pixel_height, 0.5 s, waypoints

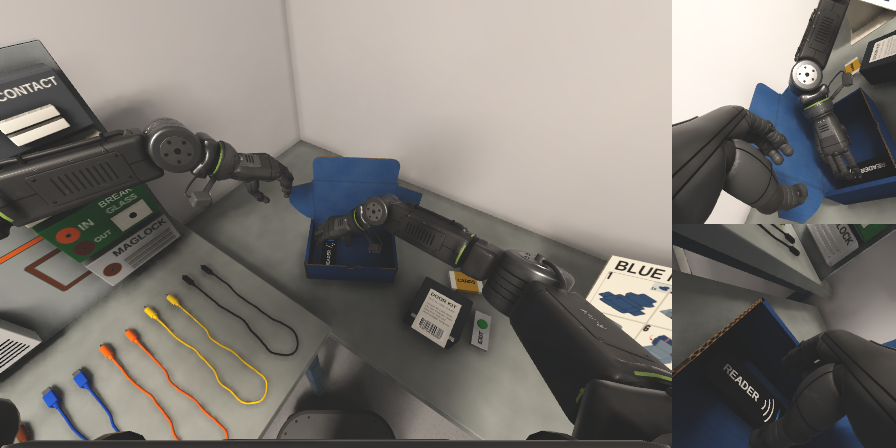R -6 595 425, -8 98 18, -100 -9 5, 68, tips 13 0 105, 17 81 106, 3 80 106, -11 80 102, -23 82 89. L -125 373 389, 13 97 20, -93 19 -32, 29, tips 12 -18 104, 18 -60 105, 3 -60 105, -11 -61 102, -23 -63 92. Base. Head 0 50. Camera 666, 0 77 64, 100 0 0

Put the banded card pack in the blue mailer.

R360232141498533495511t500494500i500504500m500505500r500505500l499503498 L275194293500500500501t500500500i500499500m500500500r500500500l500500500 B500500500
